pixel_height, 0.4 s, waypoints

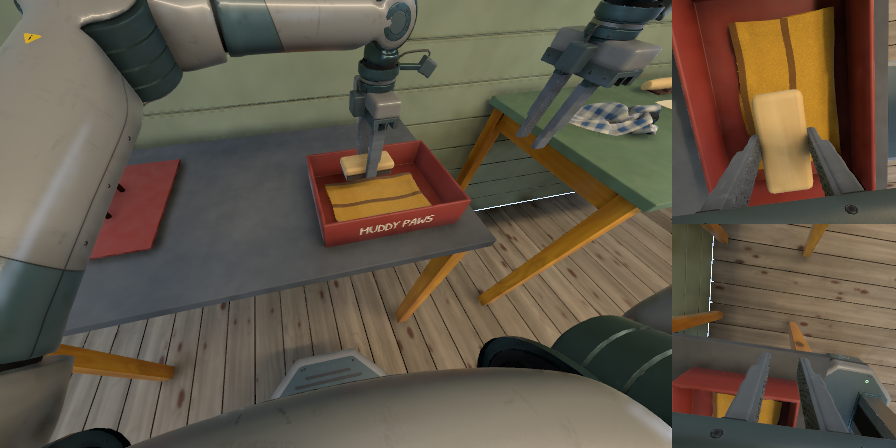R 412 258 435, 0 100 0, 22 0 -98, 34. L 71 330 440, 0 100 0, 24 0 -97, 55. Base. Camera 459, 0 79 62, 100 0 0

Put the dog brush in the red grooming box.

R531135201500500500500 L362187052500500500490 B500500500
